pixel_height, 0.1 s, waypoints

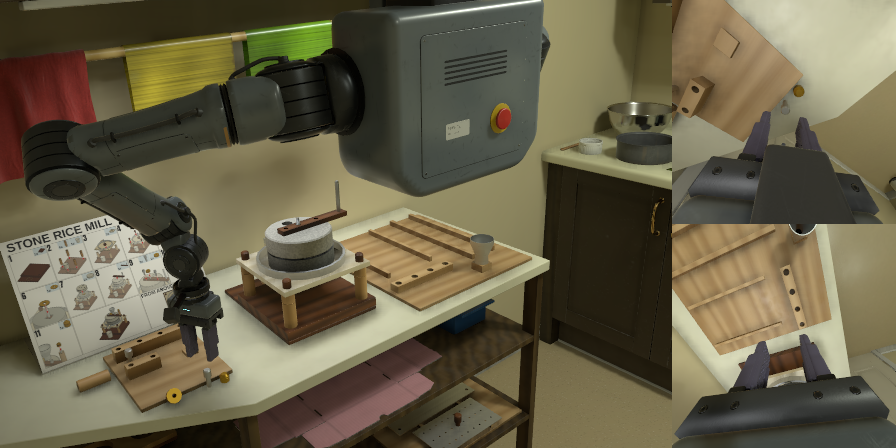R 138 503 1497, 0 100 0, 45 0 -89, 44. L -312 689 1074, 0 100 0, 92 0 -40, 38. Base. Camera 776, -2 37 93, 100 6 0

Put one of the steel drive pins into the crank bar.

R403181273 L203358067 B500500500
